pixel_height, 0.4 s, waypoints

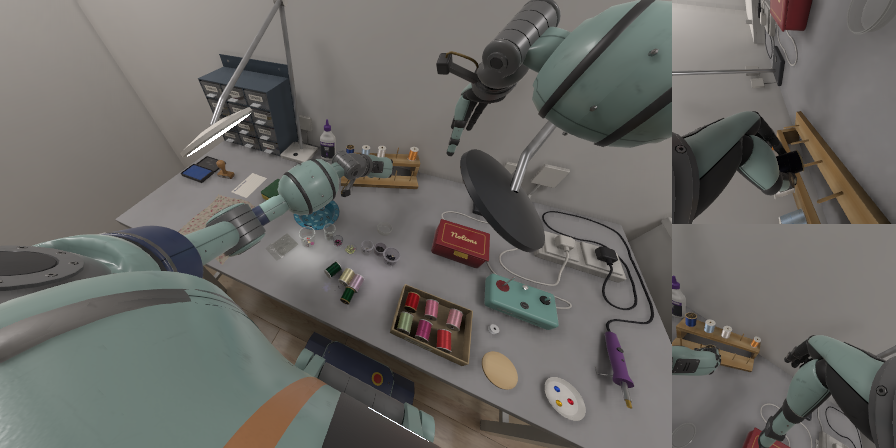R 267 275 470, 0 100 0, 42 0 91, 96, tips 15 -12 123, 21 106 124, 4 106 125, -13 107 122. L 143 497 635, 7 58 81, -99 -1 10, 15, tips 15 -27 124, 14 -69 125, 6 -46 63, -10 -43 55. Camera 601, 0 78 62, 100 1 0

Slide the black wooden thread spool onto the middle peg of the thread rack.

R454136326 L381161101513498498485t501480494i504521493m500500500r500500500
